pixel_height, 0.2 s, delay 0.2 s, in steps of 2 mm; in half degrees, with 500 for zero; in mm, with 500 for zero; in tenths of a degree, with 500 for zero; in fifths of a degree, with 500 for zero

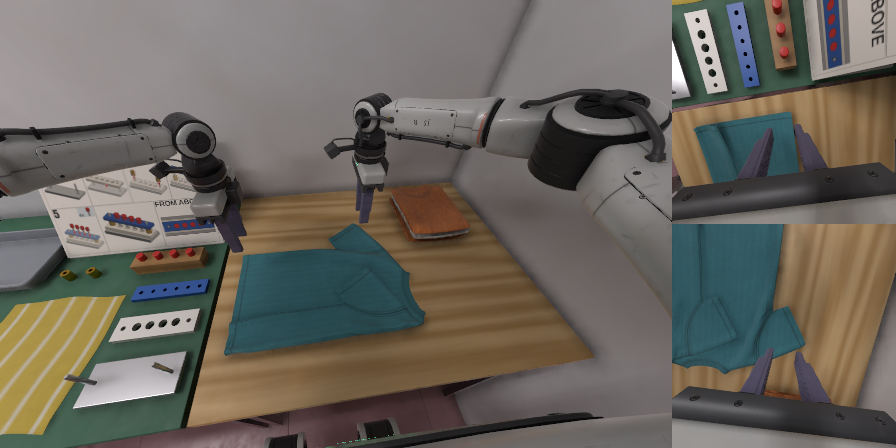R 71 419 451, 0 100 0, -12 0 99, 40. L -238 420 354, 0 100 0, -12 0 99, 39. Base. Head -7 46. Camera 1281, 0 72 70, 100 0 0

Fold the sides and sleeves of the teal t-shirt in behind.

R360212429501500500500 L238240429500500500500 B500500500
